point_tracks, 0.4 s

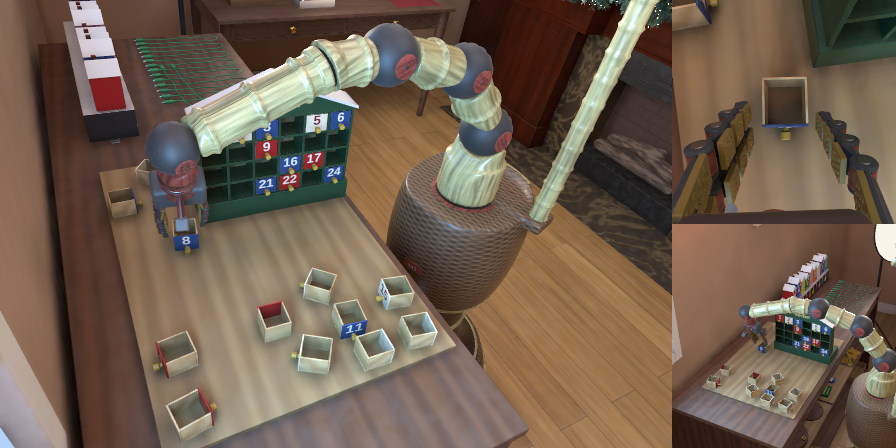R -314 -5 999, -22 40 89, 94 -14 30, 59. Camera 778, 11 -75 -65
0: (178.6, 193.9, 0.893)
1: (161.9, 223.3, 0.987)
2: (202.0, 217.9, 1.011)

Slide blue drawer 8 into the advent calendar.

0: (178.8, 195.0, 0.898)
1: (162.2, 224.1, 0.993)
2: (202.1, 219.0, 1.017)
